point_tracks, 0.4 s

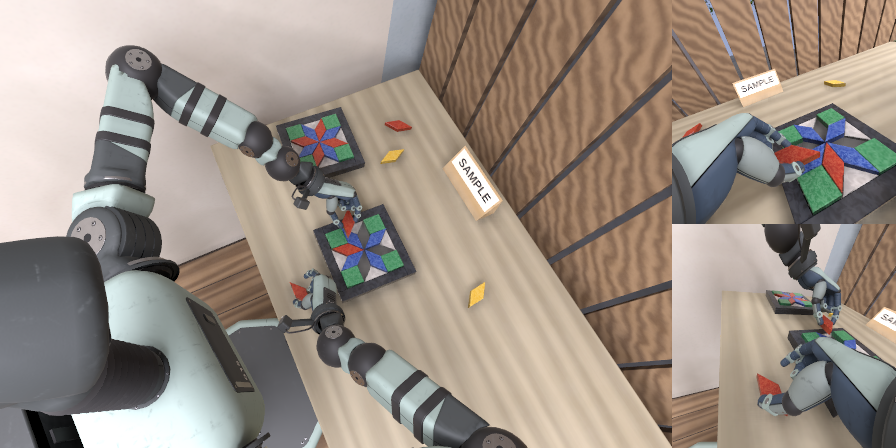R -73 139 875, -56 11 82, 35 -87 35, 31, tips 12 9 105, 13 69 105, 5 37 62, -8 34 55. L 27 -7 909, 22 80 55, -92 36 -15, 14, tips 13 -21 104, 13 -56 105, 5 -38 52, -8 -36 47. Base. Camera 906, 0 -37 -93
0: (332.1, 289.2, 0.776)
1: (296.8, 299.0, 0.866)
2: (305.7, 276.8, 0.884)
3: (0.012, 0.009, 0.105)
4: (0.013, 0.069, 0.105)
5: (0.005, 0.037, 0.062)
6: (-0.008, 0.034, 0.055)
10: (335.1, 172.9, 0.842)
11: (340.2, 222.3, 0.906)
12: (354.0, 217.0, 0.911)
13: (0.013, -0.021, 0.104)
14: (0.013, -0.056, 0.105)
15: (0.005, -0.038, 0.052)
16: (-0.008, -0.036, 0.047)
base: (0.000, 0.000, 0.000)

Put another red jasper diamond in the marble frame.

0: (330.3, 293.0, 0.785)
1: (295.4, 301.7, 0.875)
2: (304.9, 279.9, 0.893)
3: (0.012, 0.008, 0.104)
4: (0.013, 0.070, 0.105)
6: (-0.008, 0.034, 0.056)
10: (353.2, 183.6, 0.848)
11: (360.0, 231.0, 0.913)
12: (368.1, 227.8, 0.915)
13: (0.014, -0.030, 0.102)
14: (0.015, -0.047, 0.102)
